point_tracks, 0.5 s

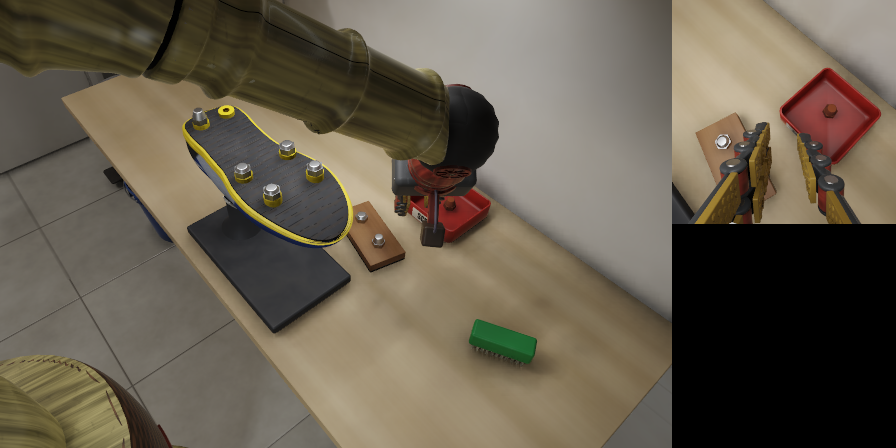R 118 -37 755, 3 18 98, 100 1 -3, 27. Camera 632, -1 -66 -75
0: (427.7, 175.9, 0.637)
1: (399.7, 197.6, 0.756)
2: (431.9, 198.0, 0.754)

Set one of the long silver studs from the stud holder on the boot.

0: (421.4, 190.3, 0.615)
1: (376.6, 218.0, 0.724)
2: (406.3, 208.3, 0.736)
